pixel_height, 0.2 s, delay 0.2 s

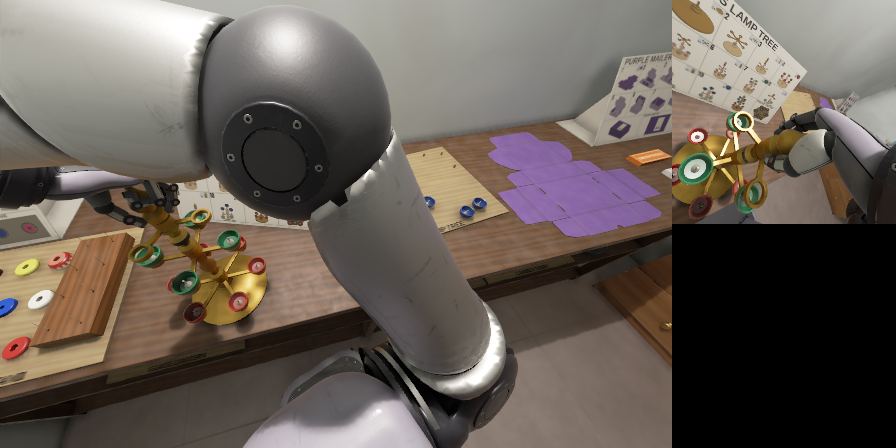R -264 251 204, 0 100 0, 60 0 80, 24, tips 12 21 104, 21 58 105, 5 57 105, -8 36 47. Base. Head -31 54. Camera 557, 0 81 59, 100 0 0

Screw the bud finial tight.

R151211307500399500512t501494500i500505500m500508500r500499502 B500500500
